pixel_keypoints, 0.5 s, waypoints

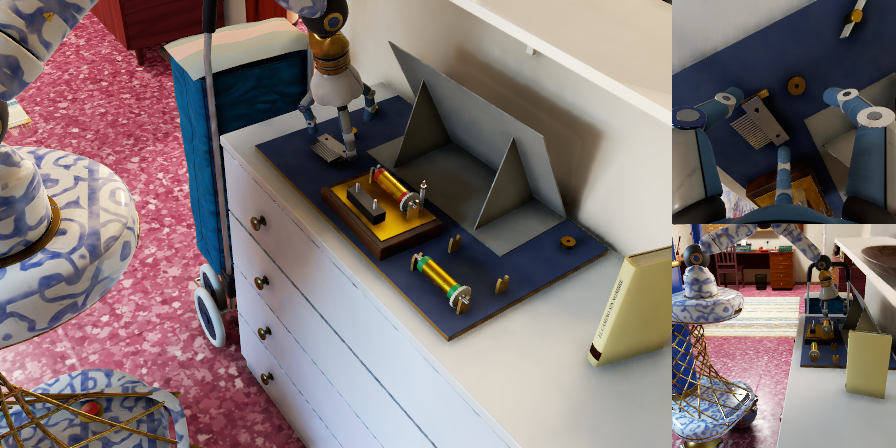R 15 -165 1340, 13 65 75, 94 17 -30, 100, tips 0 -58 147, 50 28 147, -50 29 147. Base. Camera 801, 3 -75 -66

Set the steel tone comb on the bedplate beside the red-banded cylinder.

R498288504477360503537373504t500504500i499499500m502499500 B500500500
